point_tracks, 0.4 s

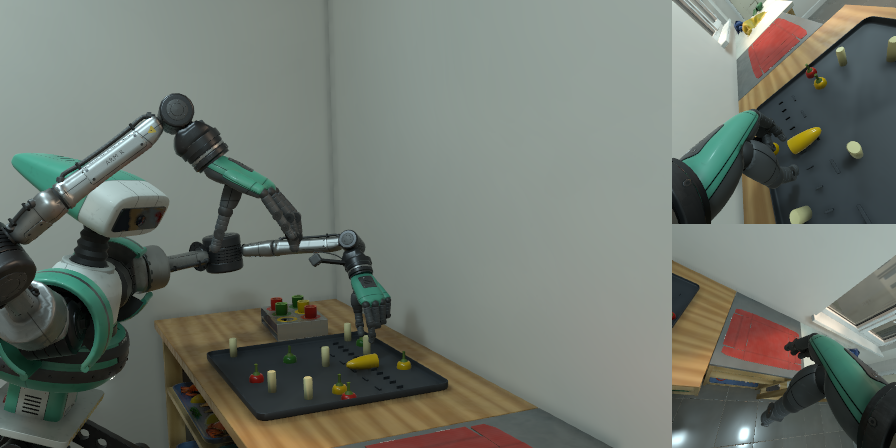R -122 29 1208, 3 99 13, 100 -3 3, 96, tips 15 -12 123, 21 106 124, 4 106 125, -13 107 122, -28 104 102. L 69 254 1853, 3 99 14, -37 -12 92, 26, tips 15 -18 125, 15 -76 126, 7 -43 74, -10 -40 66, -21 -40 59. Base. Camera 579, -3 -99 -13
0: (250.1, 162.2, 1.192)
1: (214.8, 243.8, 1.206)
2: (292.5, 241.1, 1.209)
3: (0.015, -0.012, 0.123)
4: (0.021, 0.106, 0.124)
5: (0.004, 0.106, 0.125)
6: (-0.013, 0.107, 0.122)
7: (-0.028, 0.104, 0.102)
10: (363.7, 282.3, 1.836)
11: (361.1, 331.0, 1.874)
12: (369.3, 335.9, 1.832)
13: (0.015, -0.018, 0.125)
14: (0.015, -0.076, 0.126)
15: (0.007, -0.043, 0.074)
16: (-0.010, -0.040, 0.066)
17: (-0.021, -0.040, 0.059)
base: (0.000, 0.000, 0.000)

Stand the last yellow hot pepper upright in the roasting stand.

0: (250.0, 162.2, 1.192)
1: (214.8, 243.7, 1.206)
2: (292.4, 241.0, 1.209)
10: (369.4, 286.5, 1.811)
11: (366.5, 335.9, 1.849)
12: (374.9, 341.0, 1.806)
13: (0.015, -0.019, 0.125)
14: (0.015, -0.075, 0.126)
15: (0.007, -0.043, 0.073)
16: (-0.010, -0.040, 0.065)
